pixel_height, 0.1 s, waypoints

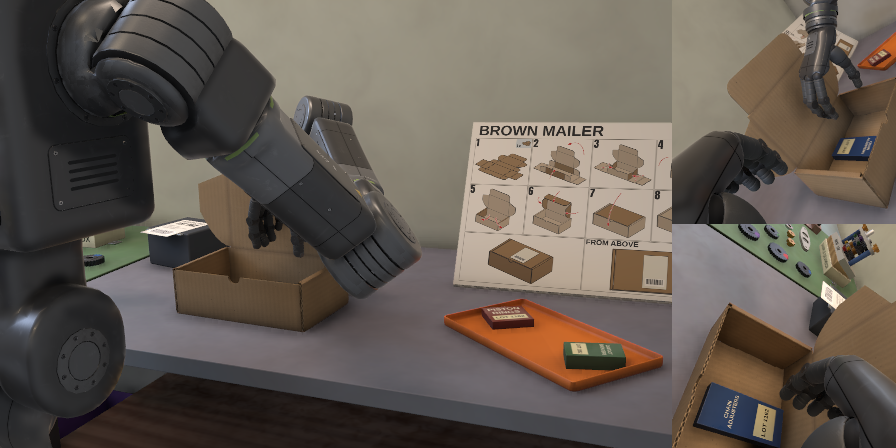R -104 315 1241, 3 100 4, -71 -1 70, 76, tips 15 1 125, 21 92 126, 4 92 125, -12 93 122, -27 92 108. L -382 250 1280, 36 93 11, -89 38 -27, 80, tips 14 1 124, 21 -94 125, 4 -94 125, -13 -94 122, -28 -96 107. Base. Camera 427, -1 22 97, 100 4 0

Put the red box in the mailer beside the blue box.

R298244115500529501501t500500500i500500500m500500500r500500500l500502500 L104205177500501500499t500500500i500500500m500500500r500500500l501500500 B500501500
